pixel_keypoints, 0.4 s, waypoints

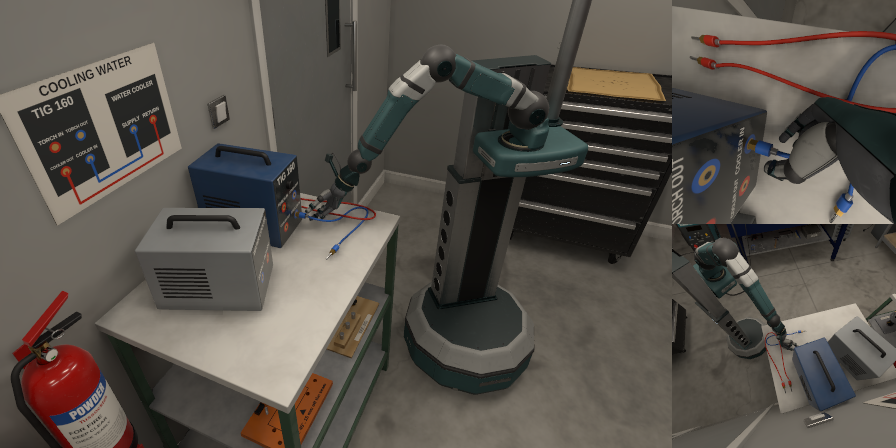R -82 -33 1427, -81 57 -12, 19 46 87, 20, tips 15 22 124, 15 71 125, 6 44 73. Base. Camera 1725, -3 -81 -59

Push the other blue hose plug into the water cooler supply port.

R509440502482472497482476493t500500500i500499500m500500500 B500500500
